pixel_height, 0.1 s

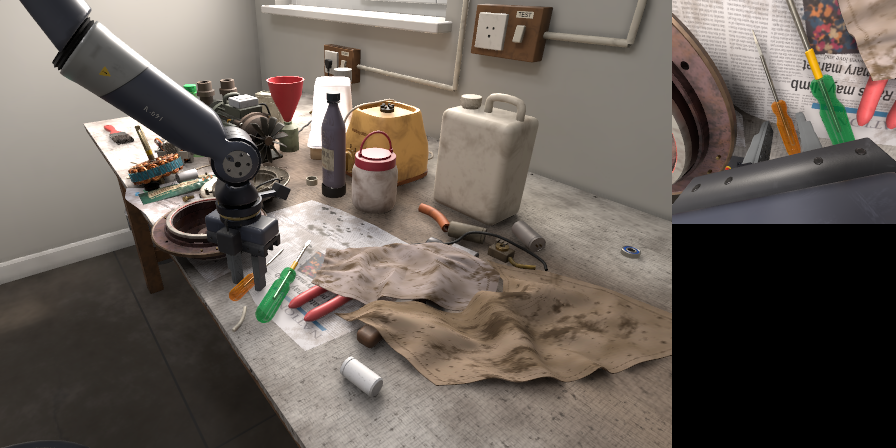R -150 447 599, 0 100 0, 90 0 -43, 36. Base. Camera 461, 0 49 87, 100 0 0

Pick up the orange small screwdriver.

R248278014500500500500 B500500500
